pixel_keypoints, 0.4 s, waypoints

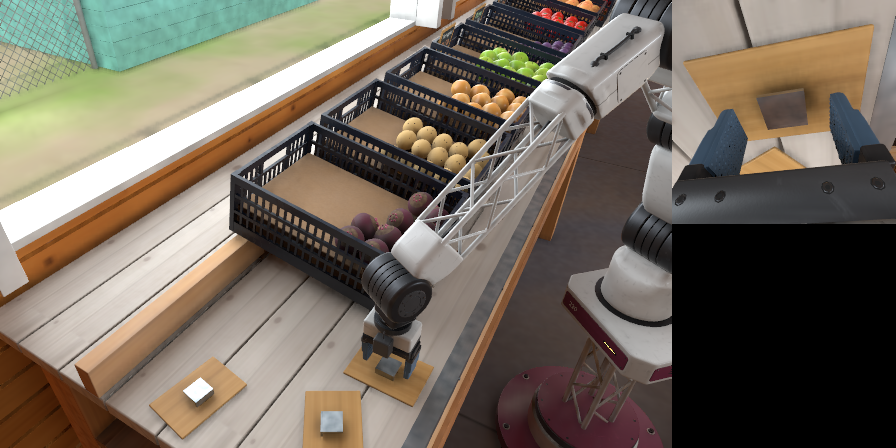R 103 261 979, 0 81 59, 86 30 -42, 76. Camera 824, 0 -81 -58

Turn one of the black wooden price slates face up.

R555645512530693511574723511
